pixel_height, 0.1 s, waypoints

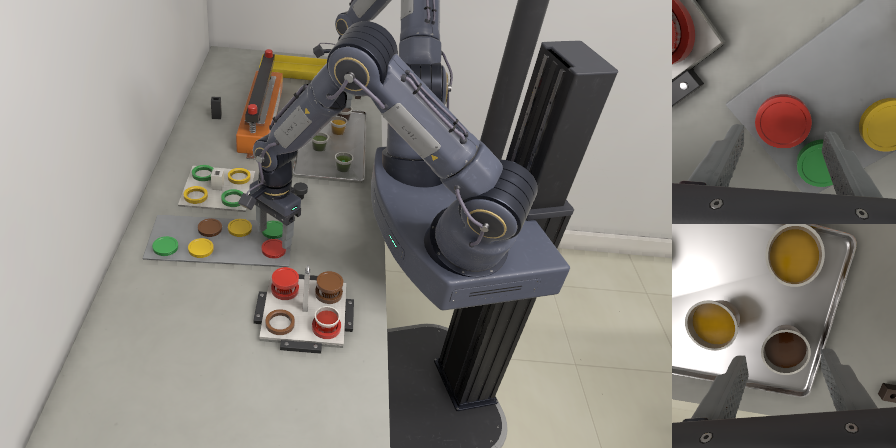R 94 884 1614, 0 100 0, -25 0 97, 62. L -65 909 1022, 0 100 0, -76 0 65, 66. Base. Camera 962, 5 65 76, 100 -8 0

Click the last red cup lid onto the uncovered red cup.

R343096078501500500500 L273233053500500501500
